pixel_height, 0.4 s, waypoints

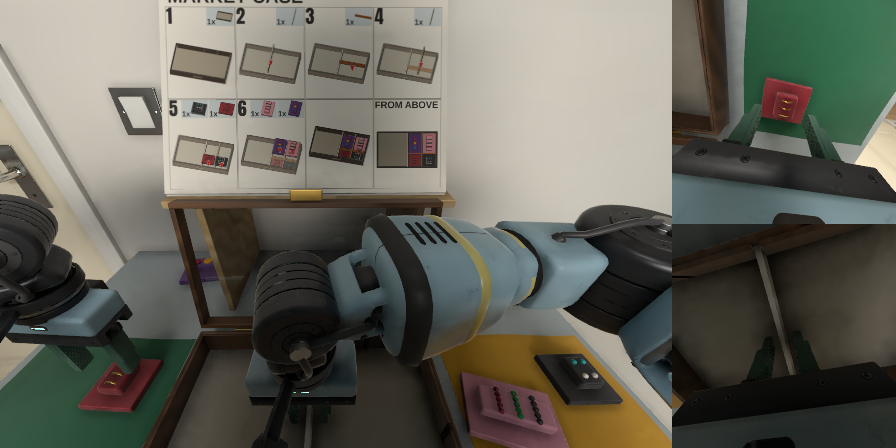R -35 380 144, 0 100 0, -100 0 -1, 28. L -322 345 190, -1 100 0, -100 -1 5, 60. Base. Head 0 32. Camera 414, 0 53 85, 100 0 0

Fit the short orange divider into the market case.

R309398064500500500500 L104360069500500500500 B500500500 E500500
